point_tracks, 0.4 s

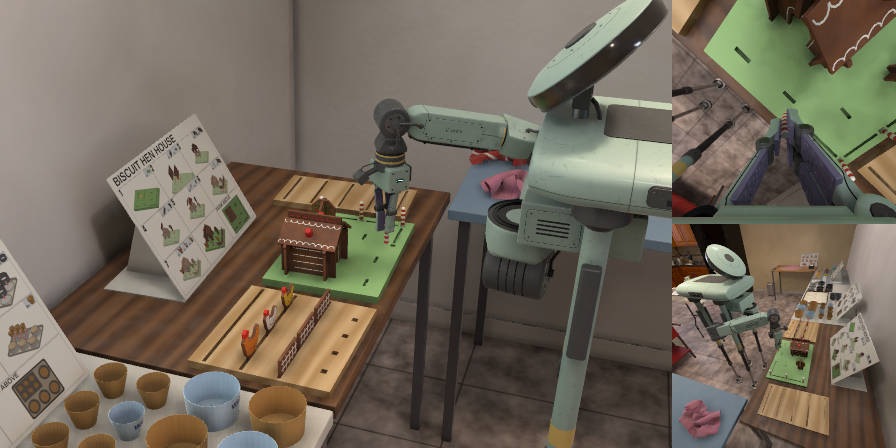R 114 0 1827, -1 90 44, -46 -40 80, 6. Base. Camera 926, 1 -89 -45
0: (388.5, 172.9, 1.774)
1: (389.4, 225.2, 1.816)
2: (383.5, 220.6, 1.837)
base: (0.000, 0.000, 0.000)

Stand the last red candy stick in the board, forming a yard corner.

0: (395.1, 172.8, 1.843)
1: (395.7, 222.9, 1.887)
2: (390.2, 218.7, 1.906)
